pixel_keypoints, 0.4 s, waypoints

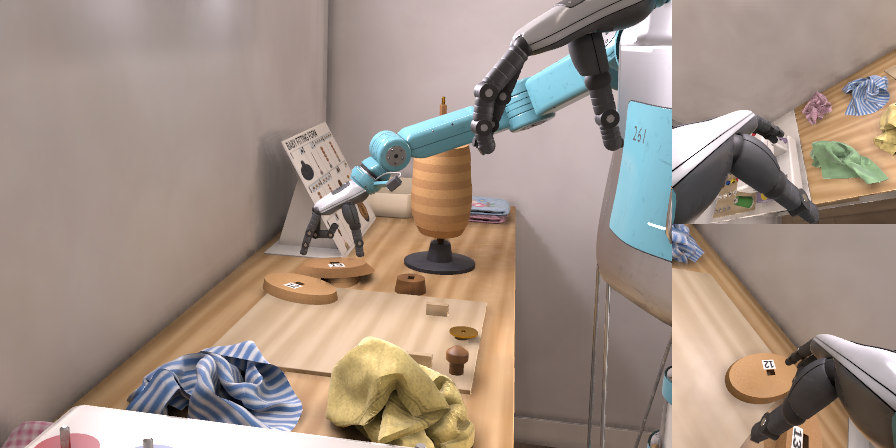R -9 50 1545, -5 98 19, -100 -4 -5, 65, tips 15 -8 124, 15 101 125, 6 43 74. L 186 -76 695, -2 97 24, 99 -1 13, 96, tips 15 12 123, 21 -106 124, 4 -106 125. Base. Camera 1289, 2 -97 -24

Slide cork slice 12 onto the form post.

R486440496500525518457526500t500495499i500505498m500501500 L722157500 B500500500
